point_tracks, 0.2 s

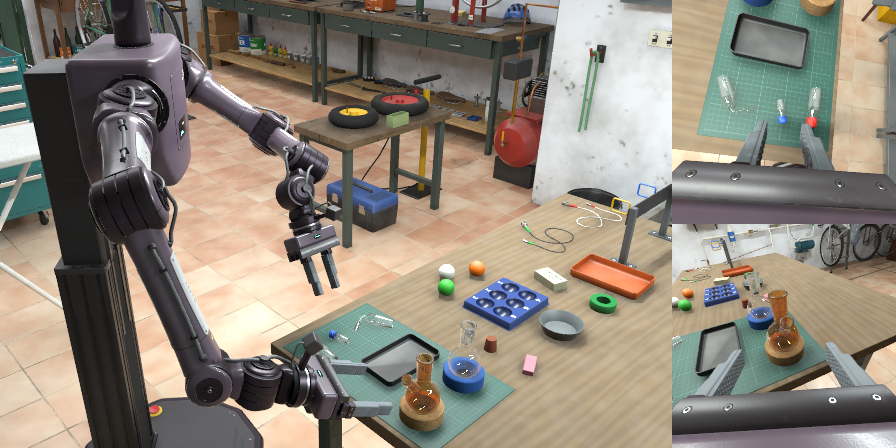R 60 279 1101, 88 15 46, 36 43 -83, 95. L -21 132 1369, 31 95 3, -70 25 -67, 38. Camera 836, 0 -90 -44
0: (306.8, 384.5, 1.046)
1: (356.9, 366.3, 1.149)
2: (384.3, 409.4, 1.053)
10: (307.4, 231.3, 1.365)
11: (315.3, 289.6, 1.349)
12: (334.9, 280.9, 1.389)

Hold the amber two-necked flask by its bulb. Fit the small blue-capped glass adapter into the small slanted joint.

0: (320.2, 398.4, 1.063)
1: (367.7, 375.4, 1.166)
2: (397.9, 417.3, 1.071)
10: (307.0, 251.6, 1.355)
11: (317.7, 309.8, 1.350)
12: (335.0, 298.3, 1.392)
